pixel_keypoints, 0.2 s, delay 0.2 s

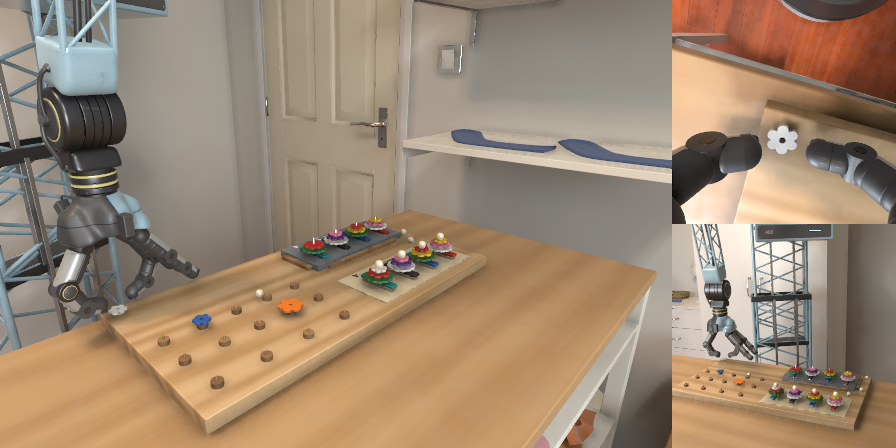R -335 120 687, 1 94 33, 52 -28 80, 31, tips 0 -28 158, 30 124 157, 0 26 160, -30 122 159. Camera 373, -1 -95 -32

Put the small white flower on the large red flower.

R269518507266639504299615509t500500500i500500500m500500500r500504496
